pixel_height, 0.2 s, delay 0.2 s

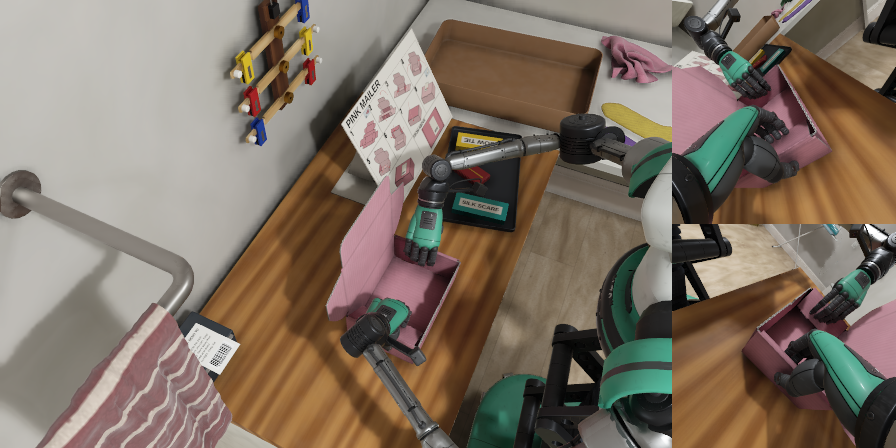R 177 1146 793, 0 100 -1, -24 -1 -97, 4, tips 15 38 124, 21 58 124, 4 55 125, -12 51 120, -28 56 109. L 84 1135 588, 5 100 8, -48 9 -87, 45, tips 15 -17 125, 22 -77 126, 4 -77 125, -12 -77 122, -27 -79 109. Base. Camera 1195, -3 79 62, 100 4 0

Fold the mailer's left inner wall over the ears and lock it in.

R427258044500500499496t498522491i499486494m500496499r501496498l500500500 L393334052483500509499t500500500i500500499m500501500r500500500l500501500 B500500500
